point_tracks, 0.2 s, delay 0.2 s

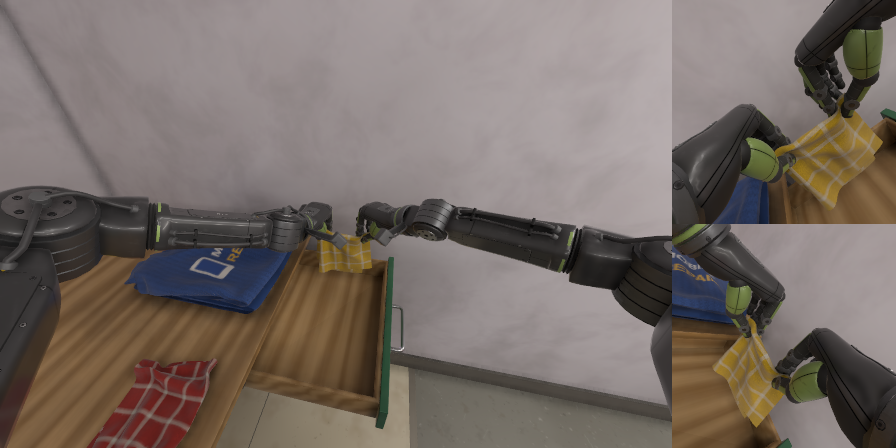R 68 30 670, -26 58 78, -52 -76 39, 0, tips 16 36 125, 21 50 126, 7 51 126, -13 47 122, -27 49 109. L -26 22 686, 14 48 86, -30 85 -43, 0, tips 16 -35 123, 21 -48 125, 3 -46 124, -12 -47 122, -28 -49 110. Base. Head 0 36. Camera 1295, 0 -81 -59
0: (378.9, 205.6, 0.577)
1: (363.1, 237.5, 0.666)
2: (358.8, 231.5, 0.674)
3: (0.016, 0.036, 0.125)
4: (0.021, 0.050, 0.126)
5: (0.007, 0.051, 0.126)
6: (-0.013, 0.047, 0.122)
7: (-0.027, 0.049, 0.109)
10: (316.3, 207.1, 0.582)
11: (324.2, 234.6, 0.681)
12: (326.6, 228.1, 0.690)
13: (0.016, -0.035, 0.123)
14: (0.021, -0.048, 0.125)
15: (0.003, -0.046, 0.124)
16: (-0.012, -0.047, 0.122)
17: (-0.028, -0.049, 0.110)
base: (0.000, 0.000, 0.000)
head: (0.000, 0.628)

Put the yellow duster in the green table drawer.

0: (378.7, 209.1, 0.609)
1: (363.8, 239.2, 0.698)
2: (359.7, 233.4, 0.706)
3: (0.021, 0.078, 0.101)
4: (0.018, 0.025, 0.113)
5: (0.005, 0.040, 0.119)
6: (-0.013, 0.048, 0.122)
7: (-0.028, 0.049, 0.109)
10: (318.5, 210.6, 0.614)
11: (325.7, 236.3, 0.713)
12: (328.0, 230.0, 0.722)
13: (0.020, -0.072, 0.103)
14: (0.018, -0.025, 0.113)
15: (0.006, -0.036, 0.119)
head: (0.000, 0.630)
